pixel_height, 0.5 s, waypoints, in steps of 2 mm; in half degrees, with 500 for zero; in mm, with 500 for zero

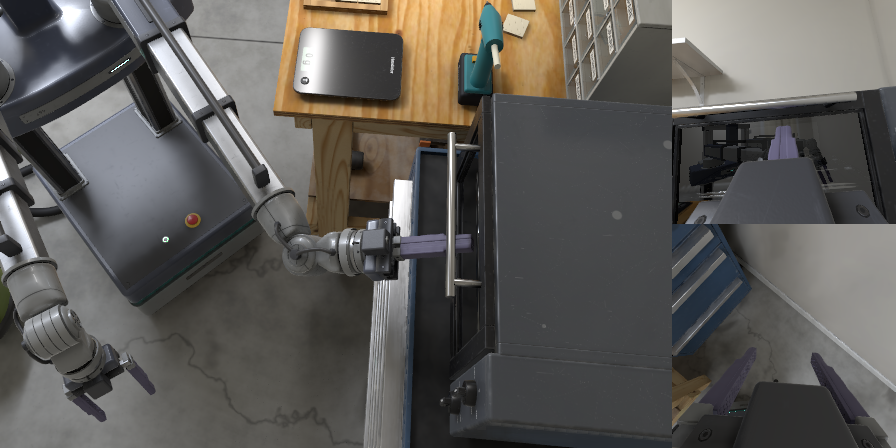R -361 1072 126, 17 94 -29, -87 0 -50, 80. L 177 748 293, 90 -42 -8, -9 0 -100, 0. Camera 1918, 0 92 40, 100 -1 0

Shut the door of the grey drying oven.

R124400423 L466246584500500501501
